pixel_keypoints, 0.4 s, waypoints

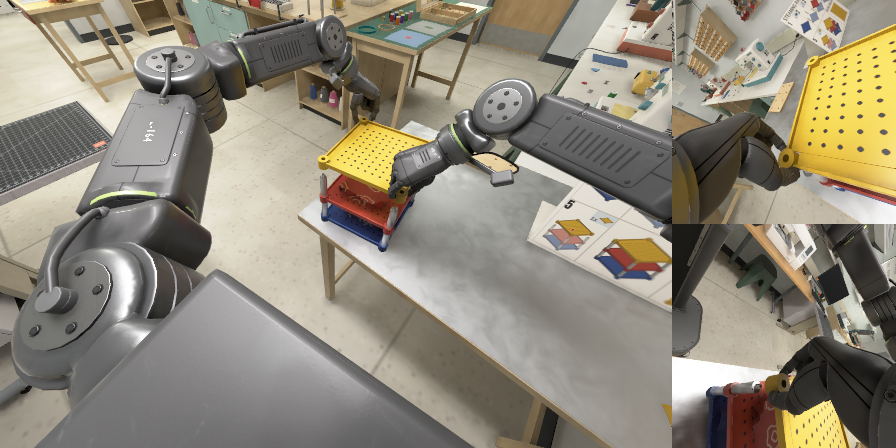R 130 -60 468, -5 36 93, -97 18 -13, 11, tips 13 23 104, 13 55 105, 5 38 53, -8 36 48, -19 36 43. L 74 -273 620, 0 58 81, -98 18 -13, 11, tips 12 -23 104, 13 -55 105, 6 -38 53, -9 -36 47, -19 -35 43. Base. Head 32 54. Camera 561, 0 -59 -81

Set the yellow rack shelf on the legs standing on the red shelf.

R590397505570452503561455506t499510497i501491497m500500499r500500499l500499501 L534269504524345505531344503t501490497i501509498m500500500r500500501l500500501 B497503501
